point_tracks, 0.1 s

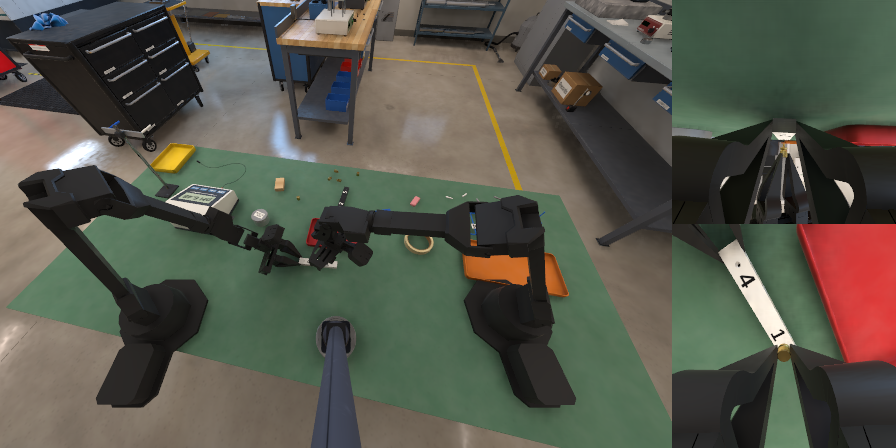R -15 105 672, 1 57 82, 52 -70 48, 11. L -117 114 705, 82 42 39, 15 -82 56, 19. Head 0 55. Camera 1508, 0 -57 -82
0: (329.0, 237.1, 0.573)
1: (327.4, 261.9, 0.664)
2: (332.9, 254.0, 0.679)
10: (261.6, 244.5, 0.658)
11: (299.2, 253.5, 0.716)
12: (296.2, 264.8, 0.694)
head: (0.000, 0.960)

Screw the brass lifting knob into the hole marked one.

0: (328.9, 237.9, 0.576)
1: (327.9, 262.0, 0.668)
2: (332.5, 255.3, 0.681)
10: (261.5, 244.6, 0.658)
11: (299.0, 254.2, 0.715)
12: (296.3, 264.1, 0.696)
